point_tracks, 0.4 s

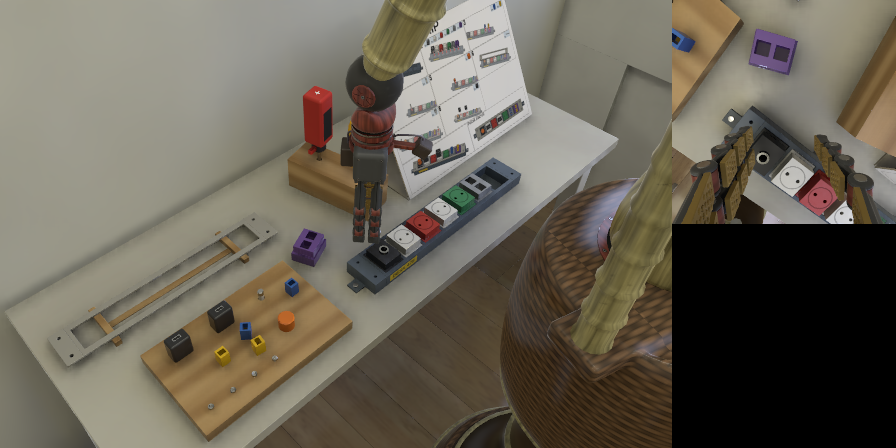R 55 -12 1098, 0 68 73, 9 -73 68, 66. Base. Camera 879, 0 -69 -72
0: (369.3, 164.1, 1.010)
1: (365.4, 234.2, 1.069)
2: (367.9, 198.4, 1.127)
base: (0.000, 0.000, 0.000)

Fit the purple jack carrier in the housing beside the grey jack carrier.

0: (314.2, 167.7, 1.014)
1: (306.0, 236.7, 1.073)
2: (324.0, 203.3, 1.129)
